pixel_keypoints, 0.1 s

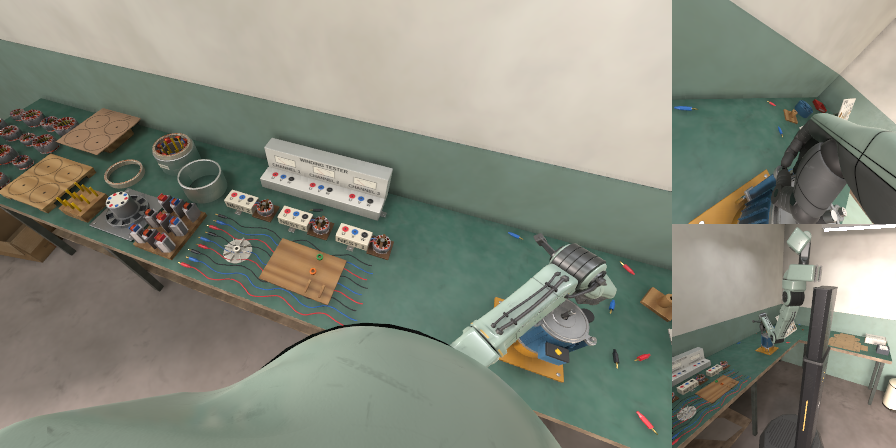R 595 181 785, 4 57 82, 99 -14 5, 0, tips 22 41 128, 25 66 130, 8 53 88, -13 48 79. Base. Head 19 54. Camera 923, 0 -58 -81

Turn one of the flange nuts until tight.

R753571502720602502728601500t502514494i503488493m500500496r500500497 B500500500 E499500
